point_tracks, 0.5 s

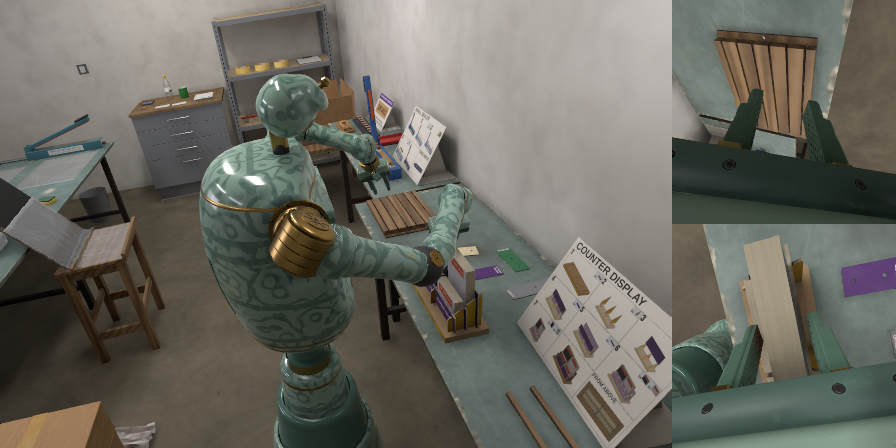R 328 59 1408, 4 59 80, 98 -19 9, 44. L 167 -130 1698, 37 62 69, -93 27 26, 40. Base. Camera 933, -13 -87 -48
0: (448.8, 218.6, 1.312)
1: (432.5, 244.4, 1.405)
2: (452.7, 240.2, 1.411)
10: (370.1, 164.5, 1.615)
11: (372.8, 190.0, 1.706)
12: (388.4, 185.3, 1.690)
base: (0.000, 0.000, 0.000)

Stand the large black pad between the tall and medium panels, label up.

0: (448.1, 208.3, 1.288)
1: (431.9, 235.4, 1.381)
2: (452.4, 231.1, 1.387)
